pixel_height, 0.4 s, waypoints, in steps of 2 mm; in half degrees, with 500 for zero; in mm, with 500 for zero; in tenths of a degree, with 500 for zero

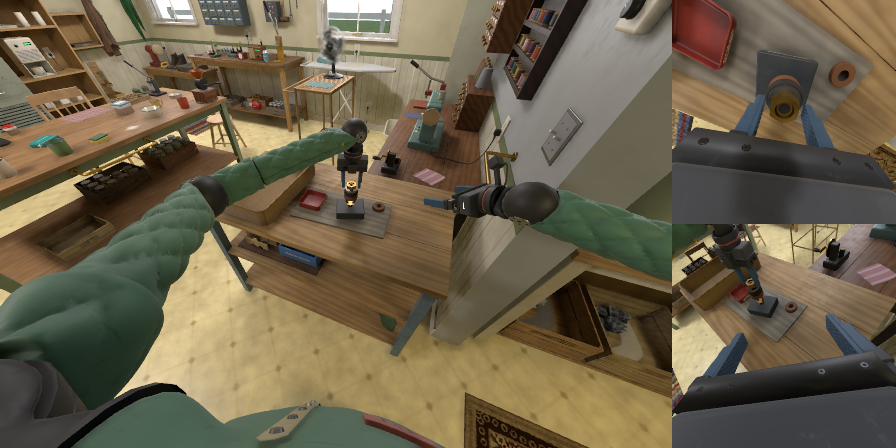R 308 399 507, -39 50 77, 89 0 45, 110. L 59 527 741, 0 100 -1, 100 0 -9, 51. Base. Camera 1488, 0 71 70, 100 0 0

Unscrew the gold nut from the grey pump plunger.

R443194544 L350183481501606500500 B500500500
